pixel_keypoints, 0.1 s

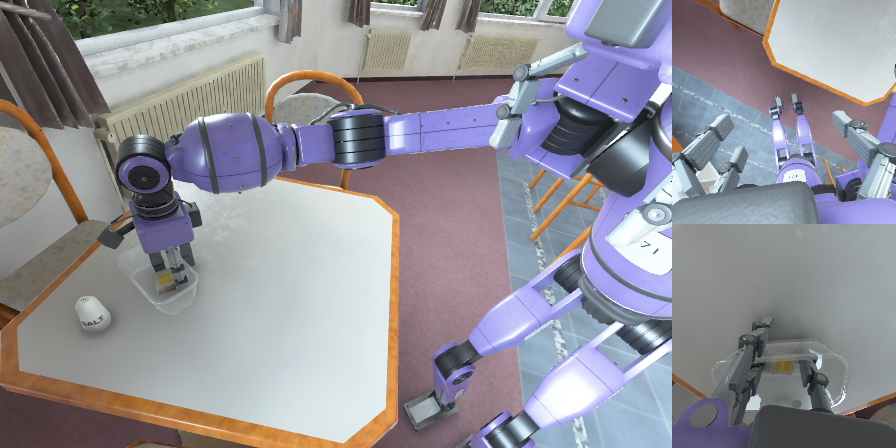R -315 96 646, -12 75 65, 55 60 -59, 44. L 200 -37 293, -13 75 65, -44 -64 64, 128. Camera 1347, 13 -75 -65

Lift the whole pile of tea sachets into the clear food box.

R329506503337552510348594495 L823214500
